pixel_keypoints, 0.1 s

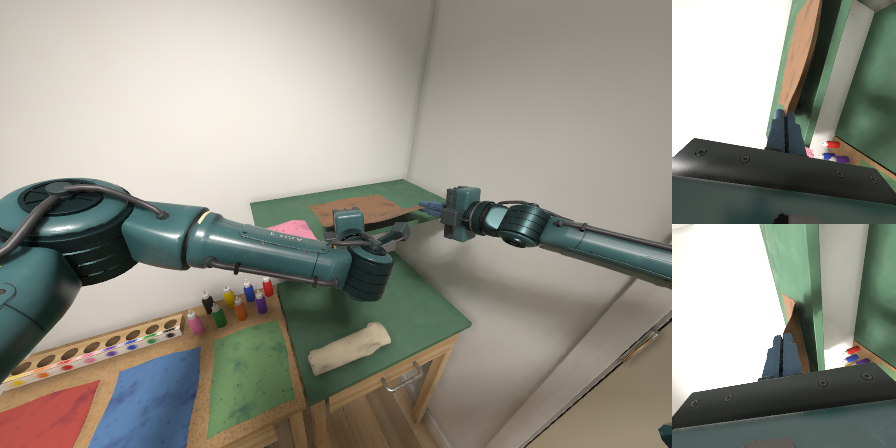R 225 -44 567, -49 -23 84, 9 95 31, 2. L 11 3 492, -14 -29 95, 9 95 30, 2. Base. Head -12 30. Camera 1460, 0 -87 -50

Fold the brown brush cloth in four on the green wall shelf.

R638473471589458481589467476 L516515467504494474504484479 E500500
